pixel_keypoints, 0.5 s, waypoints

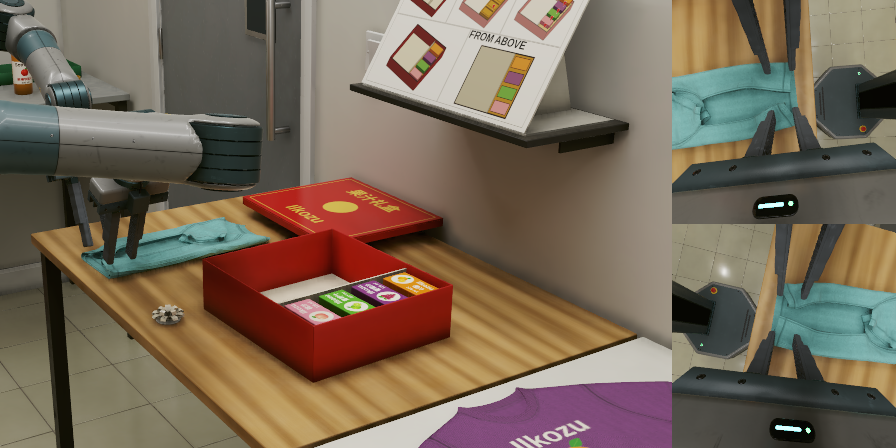R -385 52 1847, -23 78 58, 79 -19 58, 33. L -441 26 1921, 20 98 5, -79 19 -59, 32. Base. Camera 714, 2 -94 -33

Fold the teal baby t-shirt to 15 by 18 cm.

R295481506 L252443505 B500500500
